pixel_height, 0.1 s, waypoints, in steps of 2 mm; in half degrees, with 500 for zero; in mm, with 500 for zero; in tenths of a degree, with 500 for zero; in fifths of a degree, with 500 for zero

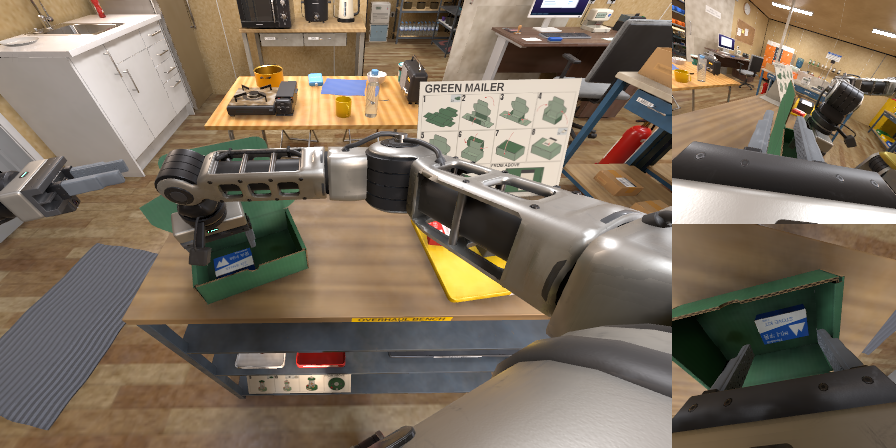R -224 424 329, -8 98 17, -91 0 -41, 89. L -368 258 360, 91 0 41, 40 -11 -91, 30. Base. Head -24 47. Camera 1337, 0 73 68, 100 0 0

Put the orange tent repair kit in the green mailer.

R245232475500500500500 L115171539 B500500500 E502500
